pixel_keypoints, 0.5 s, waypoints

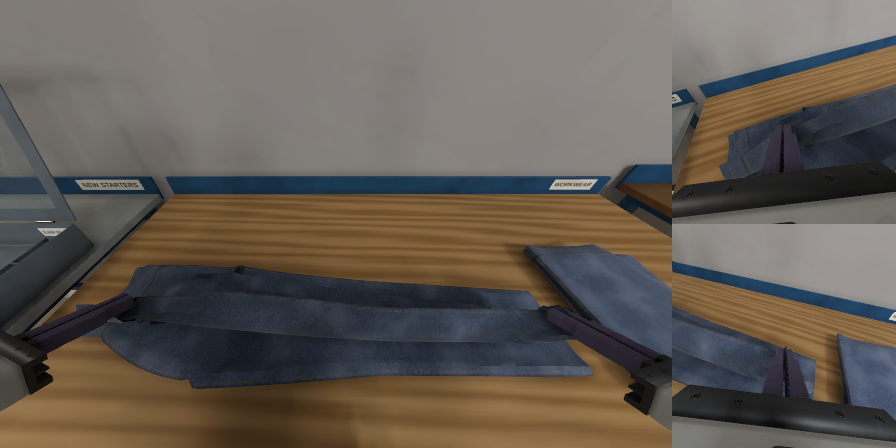R 408 169 408, -20 -23 95, 97 -14 17, 5. L -396 146 415, 28 -22 93, 95 20 -24, 2. Base. Head 0 40. Camera 503, 0 -77 -64

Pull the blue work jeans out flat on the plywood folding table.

R834758483721663487730658485 L179725498288645498281640495 B500500500
